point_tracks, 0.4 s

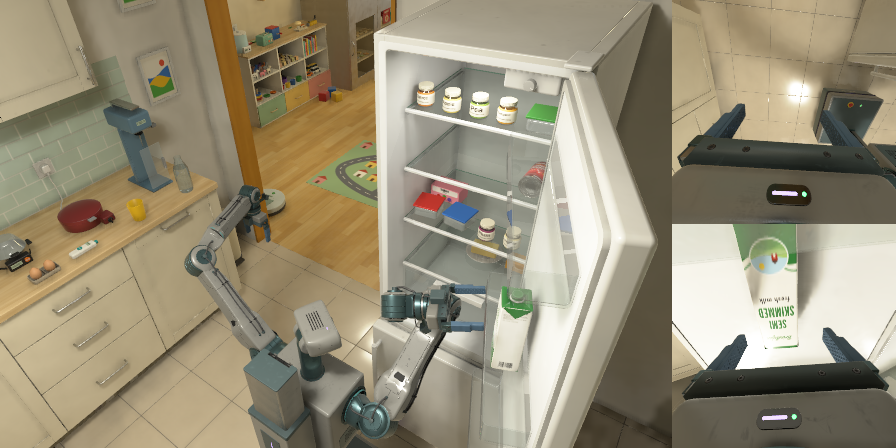R 346 201 1181, 93 -4 -35, 26 -59 76, 110. L -337 45 2127, 7 80 60, 79 32 -52, 110. Camera 2264, -7 -80 -60
0: (428.7, 305.6, 1.223)
1: (477.6, 326.9, 1.131)
2: (479.7, 287.7, 1.230)
10: (252.4, 210.9, 2.055)
11: (268.0, 238.4, 2.093)
12: (246.7, 228.6, 2.160)

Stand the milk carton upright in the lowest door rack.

0: (431.3, 309.6, 1.221)
1: (480.1, 332.0, 1.128)
2: (482.8, 292.5, 1.226)
10: (252.4, 211.0, 2.054)
11: (268.1, 238.5, 2.093)
12: (246.7, 228.5, 2.160)
